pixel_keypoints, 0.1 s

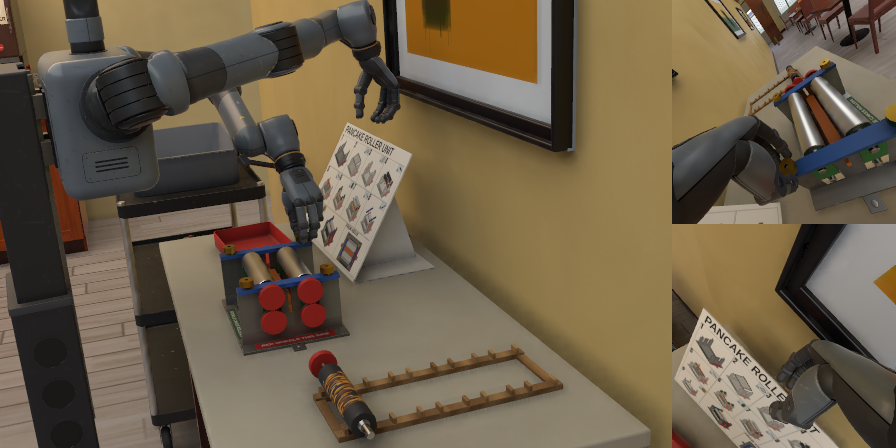R 75 -253 1918, -27 95 17, 84 15 52, 27, tips 17 25 124, 25 69 125, 6 69 124, -15 69 121. L -69 21 1718, 9 95 30, -46 -23 86, 19, tips 18 -28 123, 25 -67 125, 6 -59 122, -13 -42 57. Base. Camera 666, -8 -95 -31

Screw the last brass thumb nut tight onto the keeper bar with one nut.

R546259500524332501538337499t500500500i500499500m500500500r500500500 L458428499460509500469516497t500503500i500496500m500495500r500500500 B500500500
